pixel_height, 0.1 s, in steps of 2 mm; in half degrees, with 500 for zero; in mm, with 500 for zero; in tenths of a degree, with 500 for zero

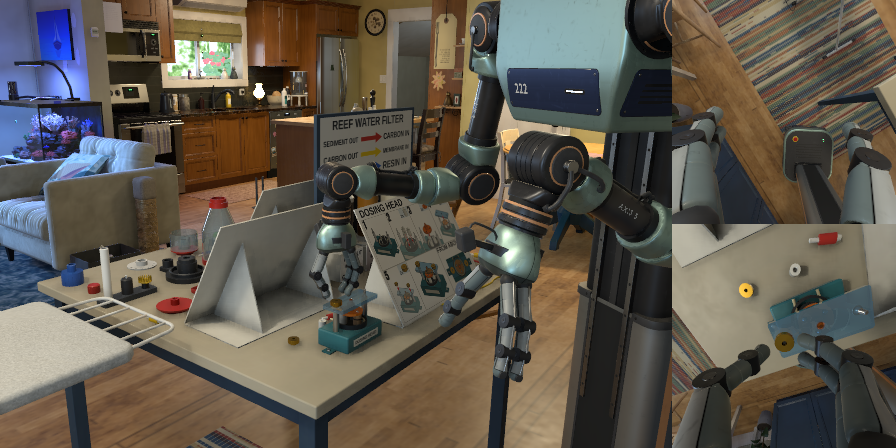R 3 452 1199, 0 100 0, 84 0 54, 30, tips 0 -24 145, 12 23 147, -12 23 147. L 177 324 689, -33 94 -10, -31 0 95, 126, tips 0 75 145, 12 -74 147, -12 -74 147. Base. Camera 1386, 0 25 97, 100 -1 0

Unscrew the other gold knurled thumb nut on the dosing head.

R335290466500500500501t500500500i500500500m500500500 L475338531 B500500500
